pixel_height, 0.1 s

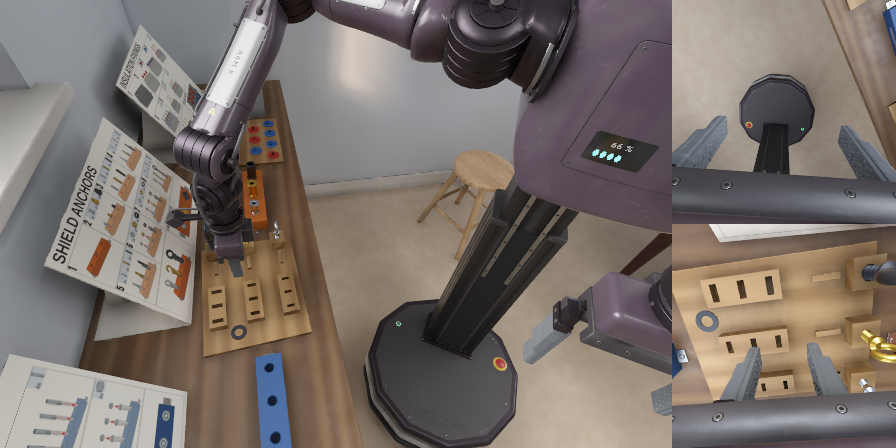R -180 620 438, 0 100 0, -22 0 98, 45. L 275 345 120, 0 100 0, -92 0 39, 110. Base. Camera 730, 4 75 67, 100 -5 0

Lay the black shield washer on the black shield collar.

R235286089500500500500 L596373385500500500500 B500500500
